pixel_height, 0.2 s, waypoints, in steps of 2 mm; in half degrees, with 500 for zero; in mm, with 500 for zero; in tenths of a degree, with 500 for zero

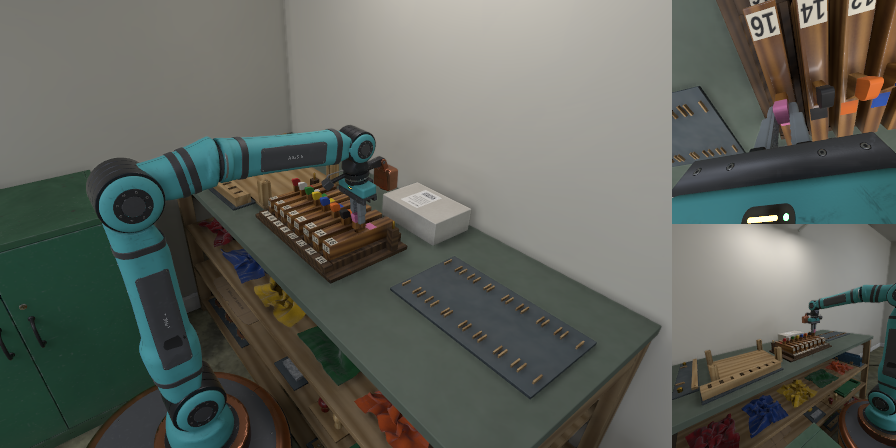R 59 622 1077, 6 100 6, -58 -1 81, 15. Base. Camera 1610, 0 51 86, 100 1 0

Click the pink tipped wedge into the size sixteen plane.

R358221487500500500485 B500500500
